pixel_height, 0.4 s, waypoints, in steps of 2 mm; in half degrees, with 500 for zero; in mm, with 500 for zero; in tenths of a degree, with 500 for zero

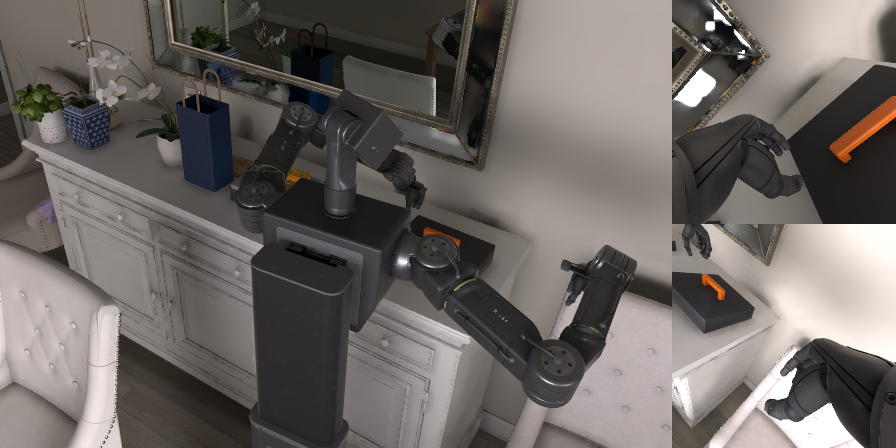R 574 927 1080, -19 98 7, 36 0 93, 22, tips 13 15 105, 13 63 106, 5 36 62, -8 34 55, -18 33 50. L 263 988 1513, 0 100 0, -57 0 -82, 35, tips 13 -15 104, 18 -63 105, 3 -64 105, -11 -64 102, -23 -65 92. Base. Camera 2078, 2 57 82, 100 -4 0

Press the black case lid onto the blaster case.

R569294576500500500499t500500500i500499500m500500500r500500499l501500500 L440223540499498499499t500500500i500501500m500500500r500500500l500500500 B500500499
